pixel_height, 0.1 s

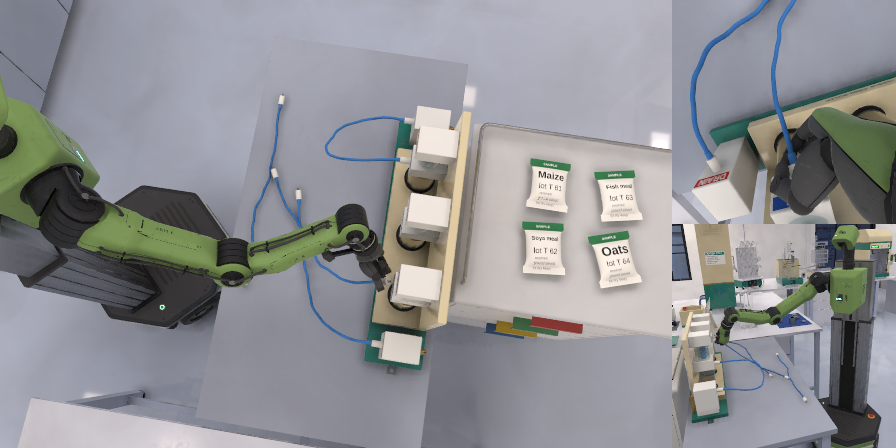R 105 1361 152, 48 34 -81, -3 93 37, 0, tips 22 41 106, 20 50 108, 7 45 62, -10 43 56. Base. Camera 1533, -1 97 22, 100 1 0

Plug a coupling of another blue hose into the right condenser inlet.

R375289166501509492500t497510494i502488491m500500500r500500500 B500500500
